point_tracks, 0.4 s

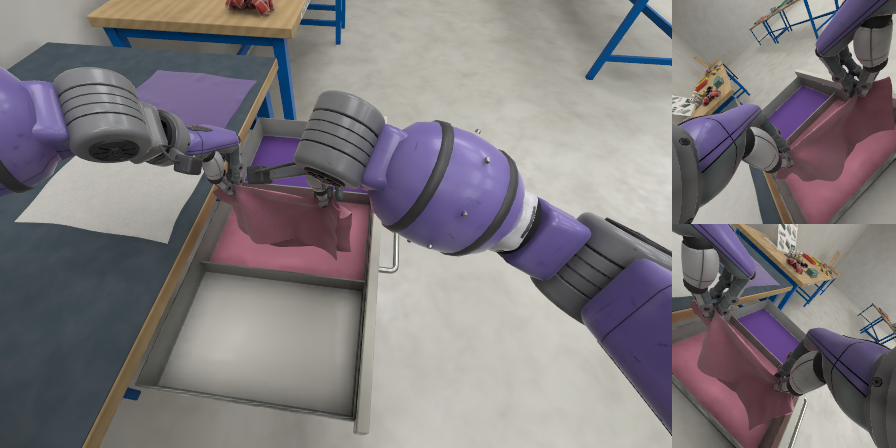R -23 -46 499, 0 58 82, -11 -81 58, 0, tips 14 39 125, 22 50 126, 4 50 125, -13 47 122. L -174 -65 511, 0 58 81, -37 75 -54, 0, tips 15 -39 125, 22 -51 126, 5 -50 125, -13 -47 122. Base. Head 6 54. Camera 1277, 0 -58 -81
0: (317.6, 135.6, 0.401)
1: (321.7, 199.8, 0.493)
2: (320.7, 190.6, 0.505)
3: (0.014, 0.039, 0.125)
4: (0.022, 0.050, 0.126)
5: (0.004, 0.050, 0.125)
6: (-0.013, 0.047, 0.122)
10: (206.6, 123.9, 0.414)
11: (227.9, 188.6, 0.506)
12: (234.5, 180.5, 0.517)
13: (0.015, -0.039, 0.125)
14: (0.022, -0.051, 0.126)
15: (0.005, -0.050, 0.125)
16: (-0.013, -0.047, 0.122)
base: (0.000, 0.000, 0.000)
head: (0.101, 0.949)

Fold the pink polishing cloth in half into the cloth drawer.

0: (316.1, 150.2, 0.401)
1: (320.4, 212.1, 0.493)
2: (319.4, 202.6, 0.505)
3: (0.018, 0.071, 0.111)
4: (0.019, 0.031, 0.116)
5: (0.005, 0.042, 0.121)
10: (203.2, 139.7, 0.415)
11: (224.3, 201.6, 0.507)
12: (231.1, 193.0, 0.518)
13: (0.018, -0.070, 0.110)
14: (0.019, -0.032, 0.117)
15: (0.005, -0.041, 0.121)
